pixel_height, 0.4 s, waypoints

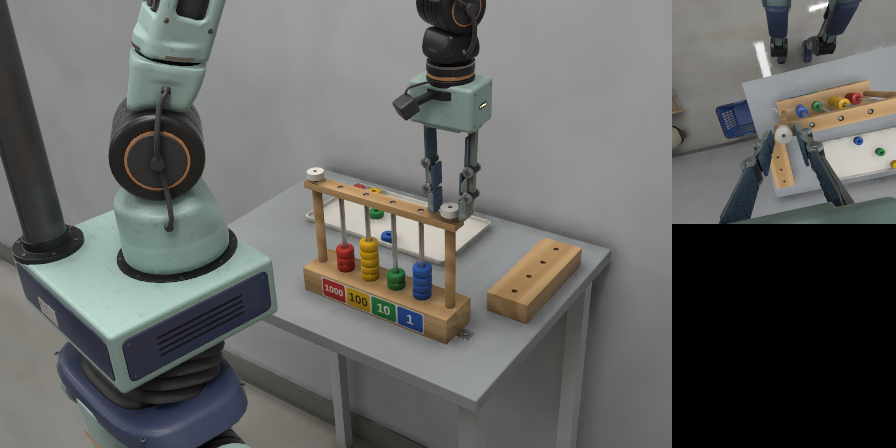R 125 555 1042, 0 100 0, -81 0 59, 37. Base. Camera 781, -3 49 87, 100 7 0

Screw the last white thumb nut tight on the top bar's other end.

R449199227500454500501 B500500500
